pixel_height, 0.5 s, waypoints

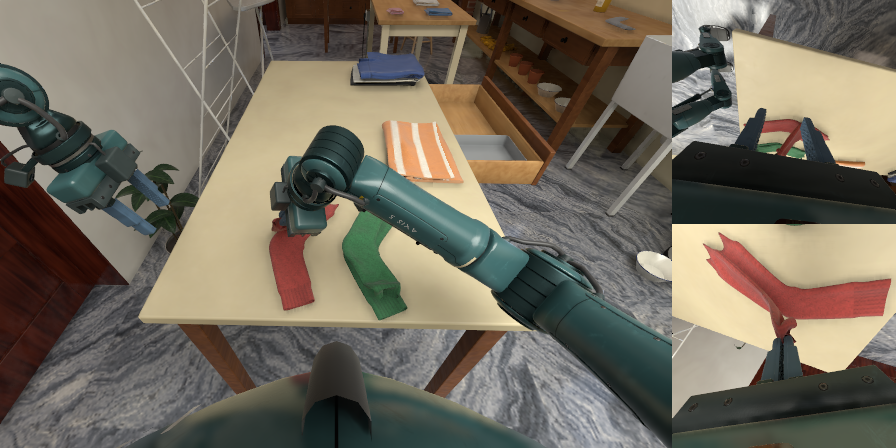R -88 369 375, -40 83 39, 14 48 -87, 3. L -297 332 347, 32 94 10, 1 -11 99, 49. Base. Head 0 46. Camera 639, 0 72 70, 100 0 0

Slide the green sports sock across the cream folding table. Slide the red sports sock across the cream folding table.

R291254223476502496498 L151212306 B500500500 E501500
